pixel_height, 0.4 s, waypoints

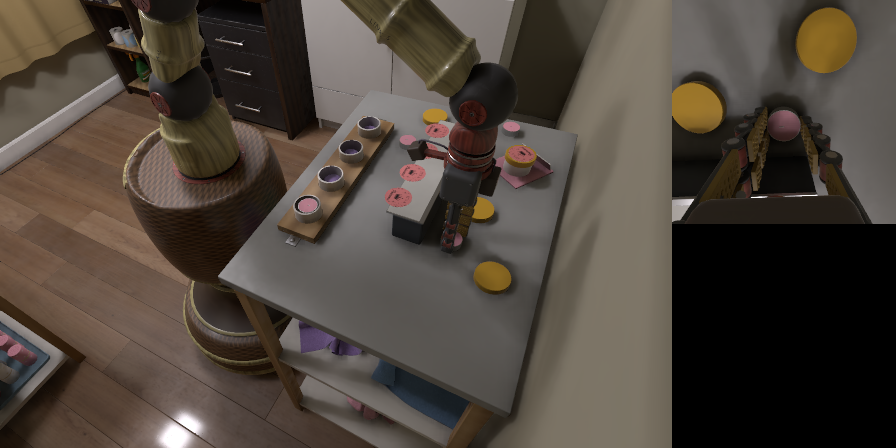R 168 573 451, 1 100 0, -47 0 -88, 36. Base. Camera 601, -6 76 65, 100 7 0

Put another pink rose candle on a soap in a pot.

R456208093500500500497 B500500500
